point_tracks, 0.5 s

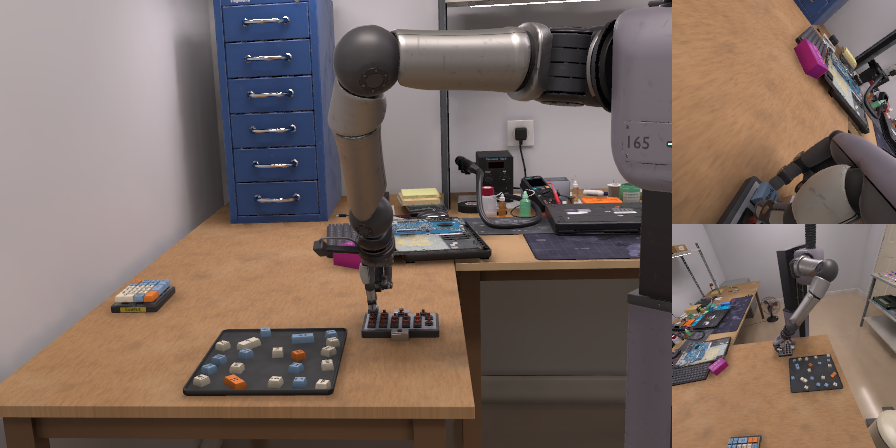R 65 138 1374, 4 98 21, 15 -21 96, 6, tips 13 25 105, 14 49 106, 5 37 59, -8 34 52. Base. Camera 464, -5 -98 -21
0: (370.1, 235.0, 1.348)
1: (371.7, 304.8, 1.361)
2: (373.3, 300.1, 1.386)
3: (0.013, 0.025, 0.105)
4: (0.014, 0.049, 0.106)
5: (0.005, 0.037, 0.059)
6: (-0.008, 0.034, 0.052)
base: (0.000, 0.000, 0.000)

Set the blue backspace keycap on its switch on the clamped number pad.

0: (369.5, 230.2, 1.347)
1: (371.2, 300.7, 1.356)
2: (373.1, 295.0, 1.388)
3: (0.013, 0.020, 0.105)
4: (0.014, 0.055, 0.106)
6: (-0.008, 0.034, 0.053)
base: (0.000, 0.000, 0.001)
